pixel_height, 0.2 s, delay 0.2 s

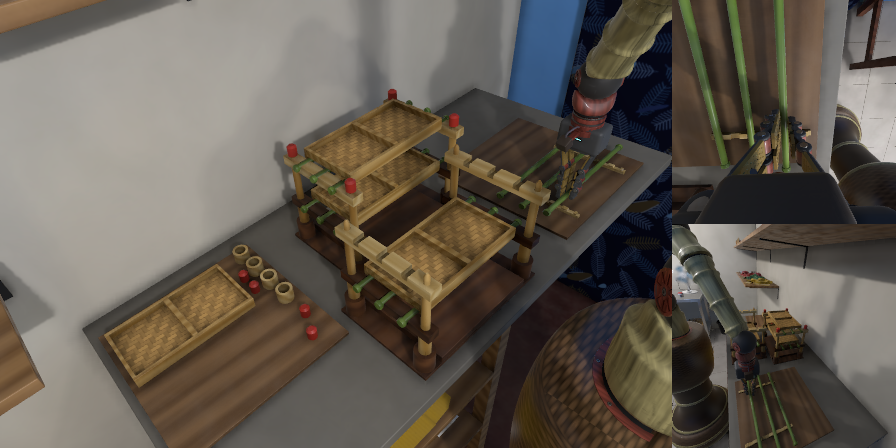R 469 763 914, 0 100 0, 67 0 -74, 10. Base. Camera 811, -7 67 74, 100 10 0

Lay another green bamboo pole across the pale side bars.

R571161139500500500490 B500500500
